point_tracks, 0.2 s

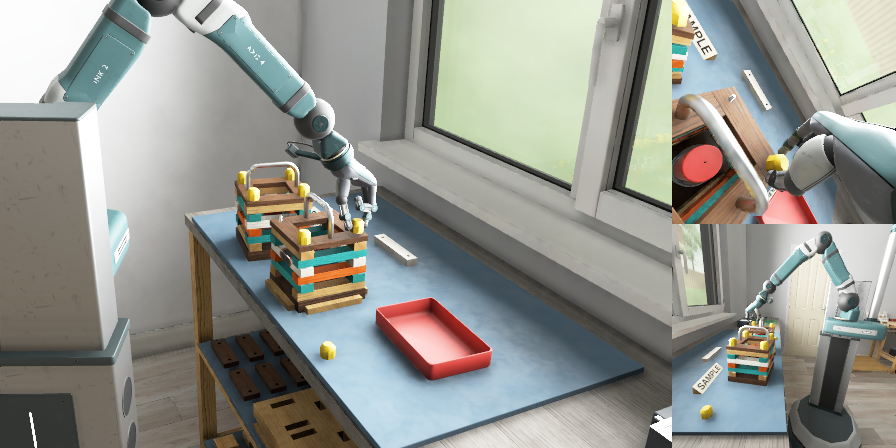R 42 -3 1411, 1 99 17, 79 -11 61, 14, tips 16 26 124, 16 66 125, 6 43 71. Base. Camera 714, 3 -92 -38
0: (355.7, 161.3, 1.391)
1: (349.5, 222.3, 1.400)
2: (362.5, 220.4, 1.421)
3: (0.016, 0.026, 0.124)
4: (0.016, 0.066, 0.125)
5: (0.006, 0.043, 0.071)
base: (0.000, 0.000, 0.000)

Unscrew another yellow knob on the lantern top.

0: (366.6, 165.2, 1.362)
1: (348.7, 221.3, 1.405)
2: (364.4, 221.9, 1.414)
3: (0.016, 0.027, 0.124)
5: (0.006, 0.043, 0.073)
